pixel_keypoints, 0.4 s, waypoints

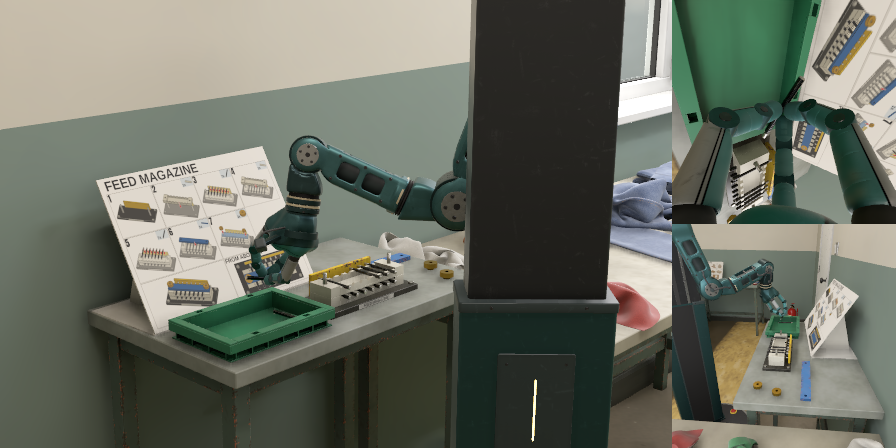R -121 88 1936, -42 67 61, -28 -74 61, 4, tips 0 -11 152, 8 5 151, -9 5 150. Base. Camera 707, 0 -96 -27

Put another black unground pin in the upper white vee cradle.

R492506521457567521450556514t500504498i497498498m502498499 B500500500
